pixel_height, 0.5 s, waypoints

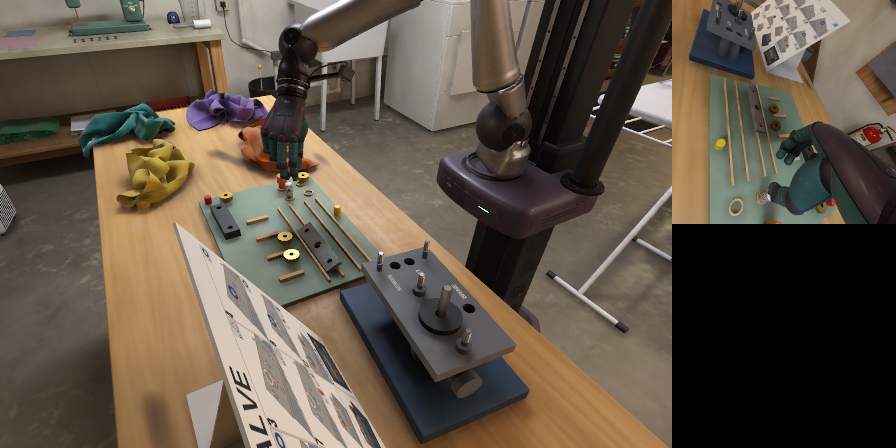R -78 396 721, 1 100 0, -21 0 -98, 31, tips 15 24 124, 23 70 125, 6 70 125, -10 40 66, -22 39 60. Base. Camera 492, 1 59 80, 100 -1 0

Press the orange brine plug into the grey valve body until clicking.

R279163072500500501501t500500500i500500500m500501500r500500500l500500500 B500500500
